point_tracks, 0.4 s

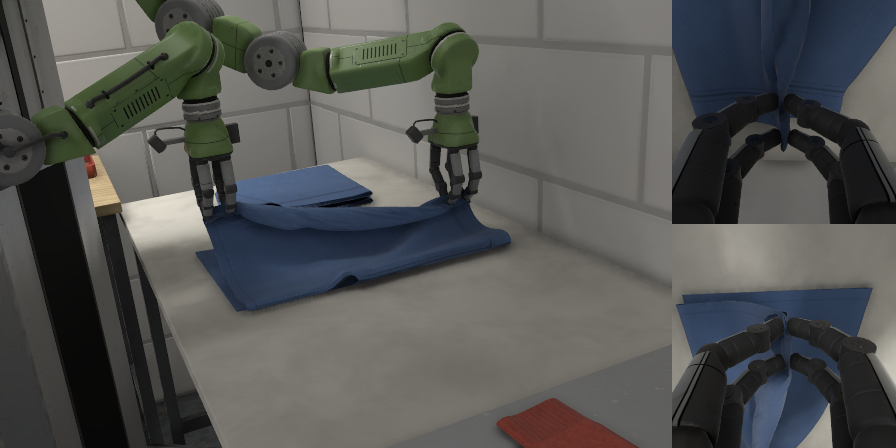R -196 -26 1136, 9 94 33, -39 -27 88, 0, tips 18 -6 145, 18 10 145, -18 11 146, -18 -5 145. L 215 -55 1239, 9 94 33, -39 -27 88, 1, tips 18 6 146, 18 -11 147, -18 -8 147, -18 10 147. Base. Camera 452, -9 -94 -33
0: (205.2, 135.9, 1.097)
1: (217.9, 208.7, 1.127)
2: (215.1, 205.7, 1.145)
3: (0.018, -0.006, 0.145)
4: (0.018, 0.010, 0.145)
5: (-0.018, 0.011, 0.146)
6: (-0.018, -0.005, 0.145)
10: (451.9, 127.1, 1.199)
11: (451.2, 191.3, 1.248)
12: (457.6, 194.0, 1.230)
13: (0.018, 0.006, 0.146)
14: (0.018, -0.011, 0.147)
15: (-0.018, -0.008, 0.147)
16: (-0.018, 0.010, 0.147)
base: (0.000, 0.000, 0.000)

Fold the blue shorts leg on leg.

0: (203.1, 150.9, 1.138)
1: (215.3, 220.6, 1.169)
2: (212.6, 217.4, 1.187)
3: (0.018, 0.021, 0.128)
4: (0.018, -0.028, 0.118)
5: (-0.018, -0.031, 0.116)
6: (-0.018, 0.033, 0.117)
10: (449.0, 133.9, 1.212)
11: (448.7, 197.2, 1.261)
12: (454.6, 199.8, 1.244)
13: (0.018, -0.025, 0.126)
14: (0.018, 0.031, 0.116)
15: (-0.018, 0.035, 0.115)
16: (-0.018, -0.031, 0.116)
